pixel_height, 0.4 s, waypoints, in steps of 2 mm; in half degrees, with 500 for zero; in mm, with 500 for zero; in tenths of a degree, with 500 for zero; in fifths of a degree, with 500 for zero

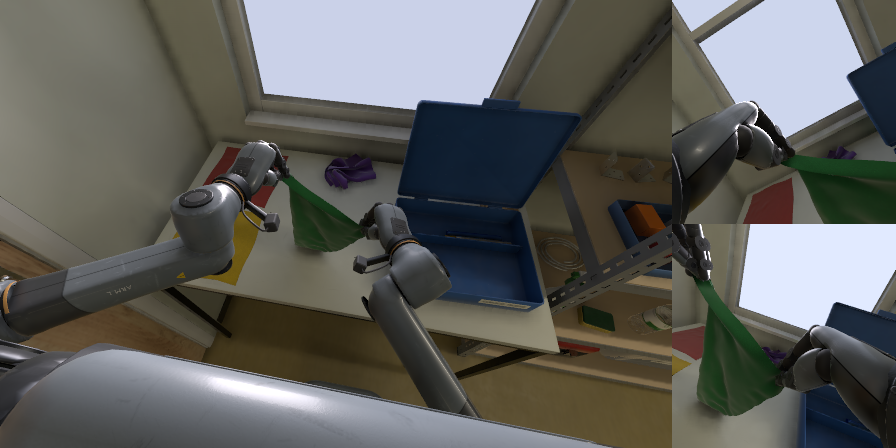R 66 533 352, -35 85 39, 16 -36 92, 0, tips 15 41 124, 24 49 124, 6 51 125, -13 48 121. L -108 428 418, 28 80 53, -11 57 -81, 0, tips 12 -46 122, 23 -42 122, 6 -56 127, -13 -48 121. Base. Head 10 56. Camera 1557, 0 83 56, 100 0 0

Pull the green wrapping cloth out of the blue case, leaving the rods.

R375208532506504488500t505530487i498483493m500490495r500500500 L284164567501499499500t509478490i499509496m500513493r500500500 B500500500 E498501
